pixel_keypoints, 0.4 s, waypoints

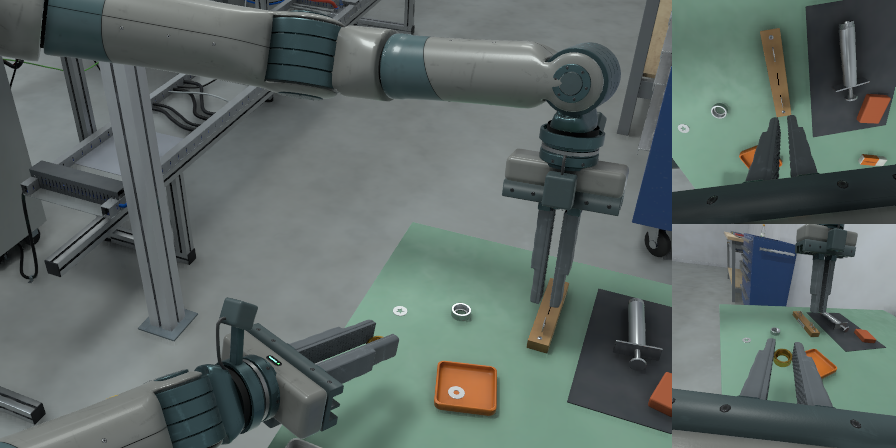R 44 128 867, 71 -17 69, 69 38 -62, 24. L 254 83 941, -4 93 36, 91 19 -37, 11. Camera 691, -1 -82 -58

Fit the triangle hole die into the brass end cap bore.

R448698505542601439560632434 L720491516
